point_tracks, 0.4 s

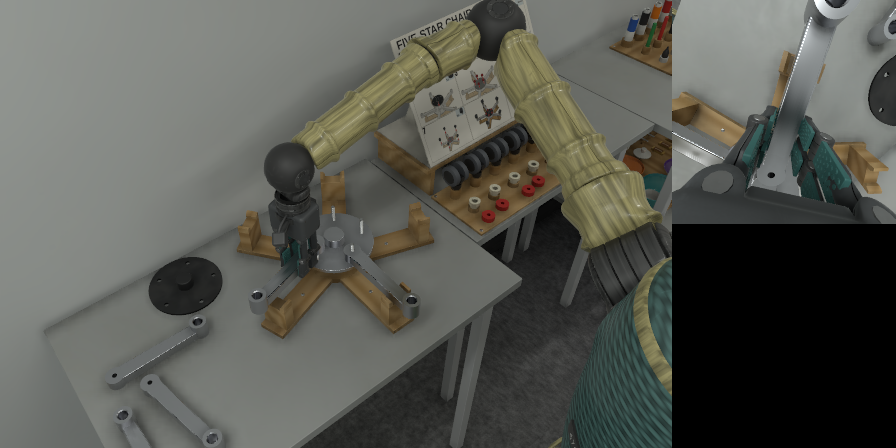R -72 69 1231, 3 71 70, -82 -38 42, 29. Camera 1033, -4 -70 -71
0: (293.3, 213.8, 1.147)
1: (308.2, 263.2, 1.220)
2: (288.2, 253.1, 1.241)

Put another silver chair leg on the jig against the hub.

0: (294.1, 216.3, 1.153)
1: (306.5, 264.3, 1.228)
2: (290.9, 256.4, 1.245)
